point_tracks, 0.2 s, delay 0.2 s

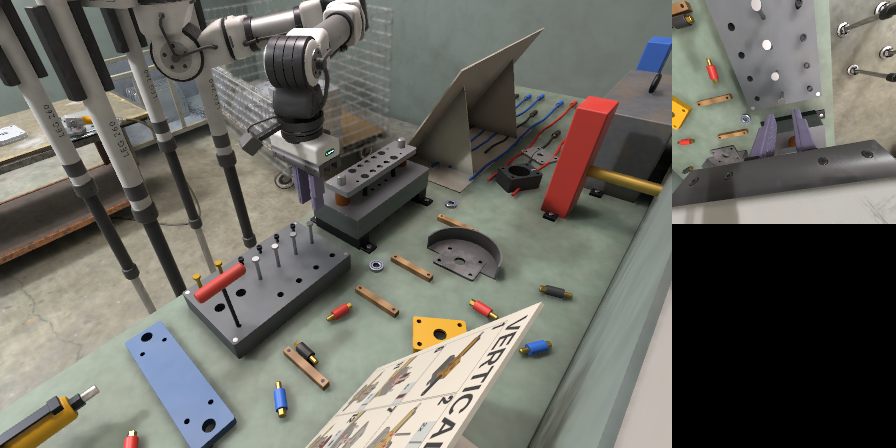R -43 -43 646, 6 78 62, -73 -39 57, 23. Base. Camera 1343, -5 -78 -62
0: (301.6, 132.9, 0.571)
1: (318.7, 202.3, 0.633)
2: (301.6, 193.5, 0.658)
base: (0.000, 0.000, 0.000)

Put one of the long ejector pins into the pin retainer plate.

0: (299.5, 145.0, 0.576)
1: (316.6, 212.9, 0.638)
2: (299.6, 203.8, 0.662)
